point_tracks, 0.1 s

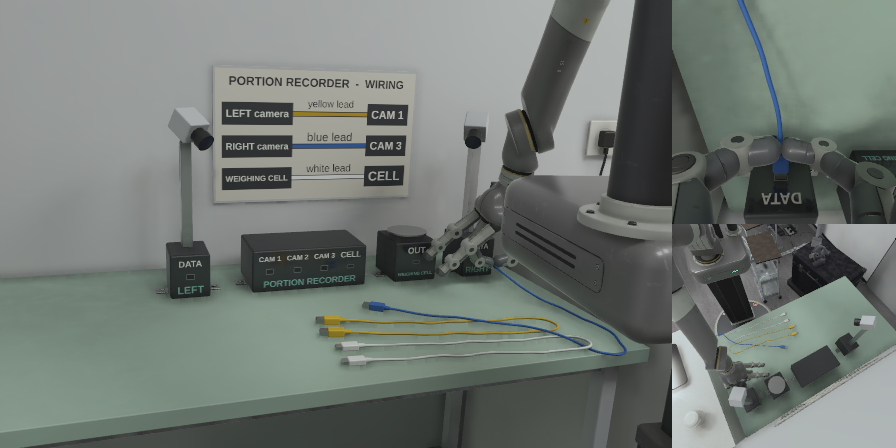R 304 81 1279, -14 89 44, -95 0 -31, 0, tips 0 -15 157, 30 121 160, 0 7 160, -30 122 159. Camera 1225, 4 -97 -25
0: (505.5, 209.6, 1.226)
1: (494.2, 264.3, 1.282)
2: (485.2, 264.5, 1.276)
3: (0.000, -0.015, 0.157)
4: (0.030, 0.121, 0.160)
5: (0.000, 0.007, 0.160)
6: (-0.030, 0.122, 0.159)

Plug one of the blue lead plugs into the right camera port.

0: (504.2, 209.0, 1.231)
1: (493.1, 263.6, 1.287)
2: (484.0, 263.7, 1.281)
3: (0.000, -0.011, 0.155)
5: (0.000, 0.000, 0.156)
